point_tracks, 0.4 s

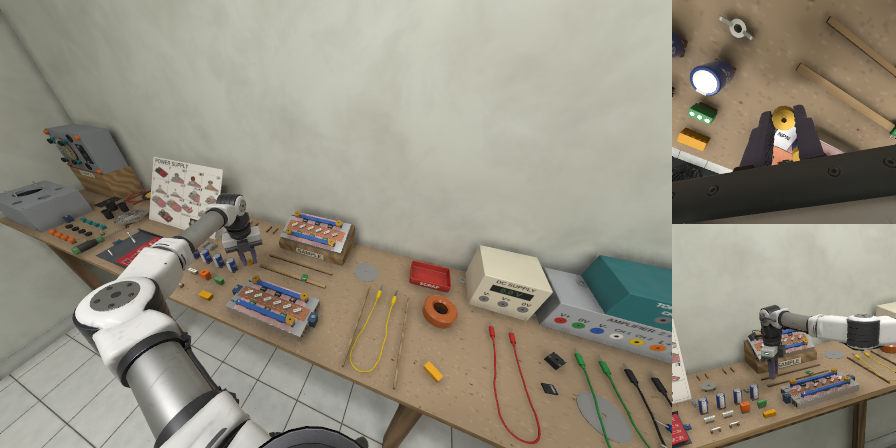R -298 127 774, 1 81 59, 92 -24 31, 22. Base. Camera 632, 0 -81 -59
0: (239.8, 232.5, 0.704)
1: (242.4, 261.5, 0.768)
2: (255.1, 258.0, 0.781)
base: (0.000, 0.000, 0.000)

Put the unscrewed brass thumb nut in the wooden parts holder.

0: (244.5, 244.0, 0.740)
1: (249.9, 268.8, 0.812)
2: (255.2, 269.2, 0.810)
